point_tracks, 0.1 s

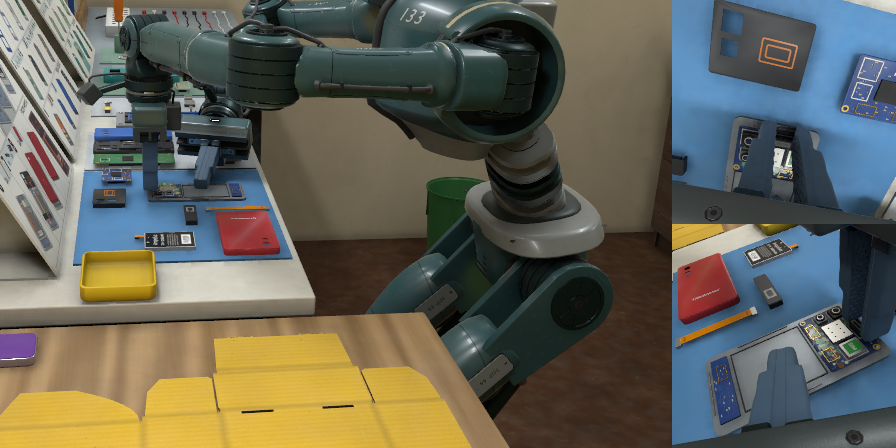R -200 -67 1522, -11 71 -69, -99 -9 7, 0. L -272 -66 1496, -4 94 35, -18 -35 92, 14. Base. Camera 487, 5 -94 -34
0: (216.4, 126.0, 1.605)
1: (207.5, 178.7, 1.521)
2: (194.3, 177.5, 1.522)
10: (147.7, 97.8, 1.454)
11: (149.2, 174.6, 1.512)
12: (149.6, 181.8, 1.480)
base: (0.000, 0.000, 0.000)

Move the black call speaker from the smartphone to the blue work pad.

0: (215.7, 132.2, 1.608)
1: (207.4, 187.3, 1.528)
2: (194.2, 186.3, 1.529)
10: (145.4, 92.1, 1.445)
11: (147.1, 169.7, 1.502)
12: (147.5, 176.5, 1.472)
